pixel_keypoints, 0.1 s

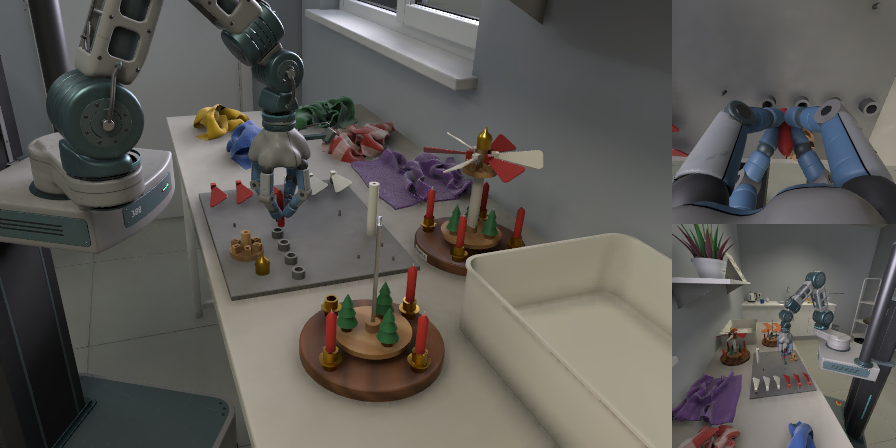R -105 -31 1112, -2 89 45, -41 40 -82, 9, tips 0 -13 157, 14 0 157, 0 15 158, -14 0 157. Base. Camera 563, 3 -89 -45

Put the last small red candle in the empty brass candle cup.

R453387445456478445451484450t500508496i489500494m500487494r511500494 B500500500
